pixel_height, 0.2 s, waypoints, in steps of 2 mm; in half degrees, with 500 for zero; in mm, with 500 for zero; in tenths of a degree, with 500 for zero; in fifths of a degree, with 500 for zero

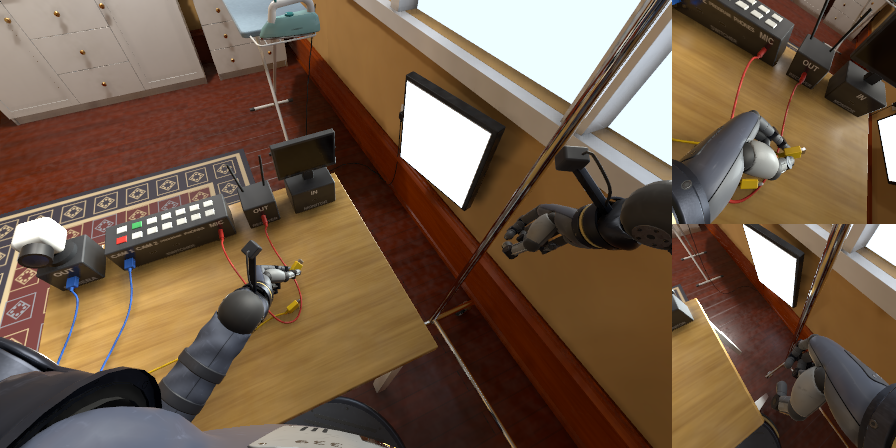R 283 447 279, -53 85 -2, 51 34 79, 11, tips 17 28 106, 17 66 108, 6 43 74, -10 40 66, -22 39 59. L -119 629 327, 65 60 47, 76 -43 -50, 0, tips 14 -35 125, 16 -56 126, 7 -45 63, -10 -43 56, -22 -41 51. Base. Head 12 53. Camera 1450, -2 80 59, 100 2 0

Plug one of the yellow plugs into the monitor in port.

R502244502500500500499t499500500i500500500m500500500r500500499l500500500 L299254415492481473499t503481494i503518493m500500500r500500500l501501501 B500500499 E498499
